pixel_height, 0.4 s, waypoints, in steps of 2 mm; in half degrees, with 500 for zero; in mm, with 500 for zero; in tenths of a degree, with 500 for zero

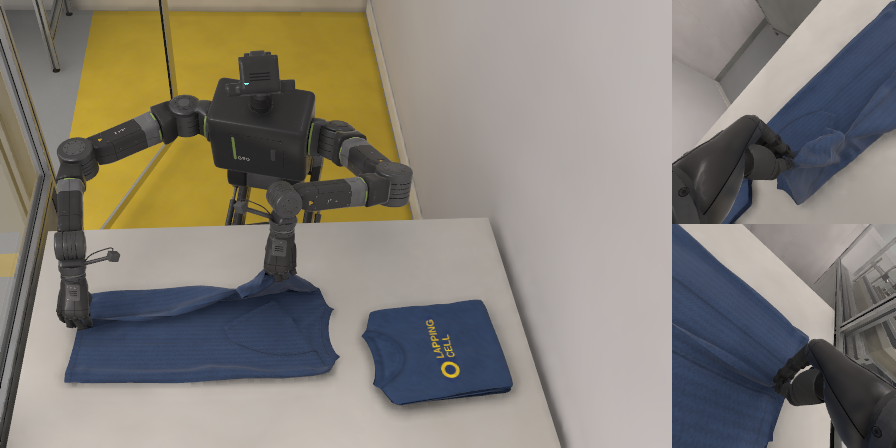R -521 1632 1021, -1 100 5, 10 5 -99, 0, tips 14 40 125, 22 49 125, 8 50 127, -13 47 121, -28 49 110. L -43 1464 1089, 2 96 28, 7 -28 96, 0, tips 13 -41 125, 22 -50 126, 1 -50 126, -13 -47 122, -28 -49 109. Base. Camera 2465, 6 76 65, 100 -8 0

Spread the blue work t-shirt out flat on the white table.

R084321416502500500501t505535482i496481490m497487493r500500500l500500500 L272289486496499501501t506464481i497520490m503511494r500500500l500500500 B500500500
